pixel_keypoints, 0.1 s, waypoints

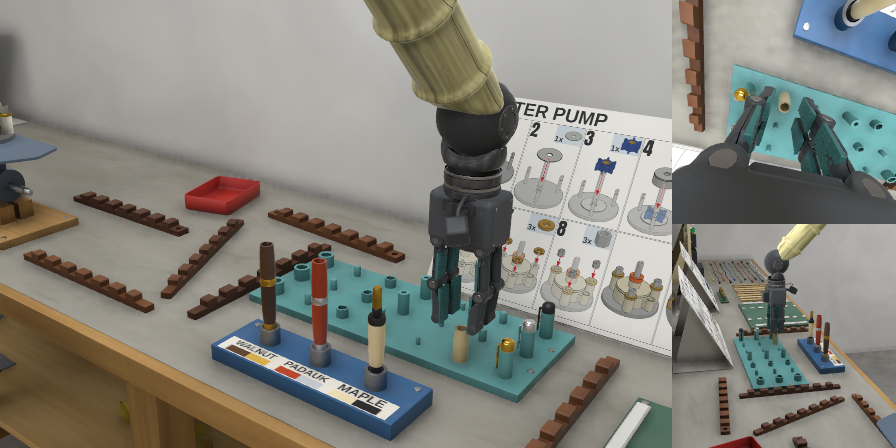R 152 99 912, 0 93 37, -79 -22 57, 34. Base. Camera 509, 0 -93 -37

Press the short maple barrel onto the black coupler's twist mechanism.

R631489503646640502606620502 B500500500
